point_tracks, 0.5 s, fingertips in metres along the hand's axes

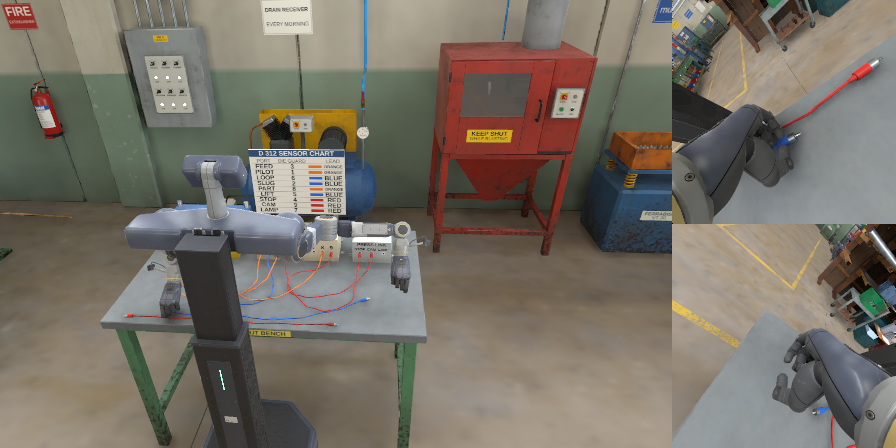R 276 261 1814, 6 86 51, -9 51 -85, 9, tips 17 30 106, 18 64 108, 7 44 74, -10 40 66, -22 39 59. L -678 370 1850, 0 87 50, 8 -50 86, 0, tips 18 -37 105, 19 -59 107, 6 -43 67, -10 -41 59, -21 -40 53. Base. Camera 1232, -3 -86 -51
0: (404.2, 263.7, 1.753)
1: (403.5, 285.7, 1.826)
2: (403.7, 290.3, 1.802)
3 thumb: (0.017, 0.030, 0.106)
4 index: (0.018, 0.064, 0.108)
5 middle: (0.007, 0.044, 0.074)
6 ring: (-0.010, 0.040, 0.066)
7 little: (-0.022, 0.039, 0.059)
10: (164.2, 290.0, 1.790)
11: (170.6, 311.5, 1.858)
12: (168.7, 314.8, 1.841)
13 thumb: (0.018, -0.037, 0.105)
14 index: (0.019, -0.059, 0.107)
15 middle: (0.006, -0.043, 0.067)
16 ring: (-0.010, -0.041, 0.059)
17 little: (-0.021, -0.040, 0.053)
base: (0.000, 0.000, 0.000)

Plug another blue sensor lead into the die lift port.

0: (404.0, 263.6, 1.753)
1: (403.3, 285.6, 1.826)
2: (403.6, 290.2, 1.802)
3 thumb: (0.017, 0.031, 0.106)
7 little: (-0.022, 0.039, 0.060)
10: (163.3, 281.6, 1.776)
11: (170.1, 303.5, 1.846)
12: (167.9, 306.8, 1.828)
13 thumb: (0.020, -0.054, 0.095)
14 index: (0.022, -0.041, 0.096)
15 middle: (0.006, -0.044, 0.063)
16 ring: (-0.010, -0.042, 0.056)
17 little: (-0.021, -0.041, 0.051)
